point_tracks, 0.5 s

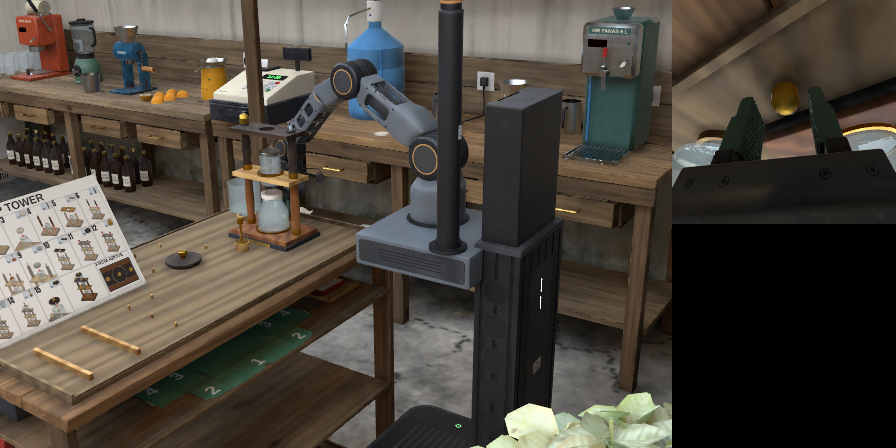R -144 -44 2406, -5 96 29, 56 27 -79, 44. Base. Camera 833, -4 -94 -34
0: (288.2, 168.8, 2.371)
1: (281.4, 205.4, 2.431)
2: (292.3, 210.8, 2.381)
base: (0.000, 0.000, 0.000)

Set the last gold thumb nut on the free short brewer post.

0: (287.6, 176.8, 2.377)
1: (280.8, 213.1, 2.437)
2: (291.6, 218.7, 2.387)
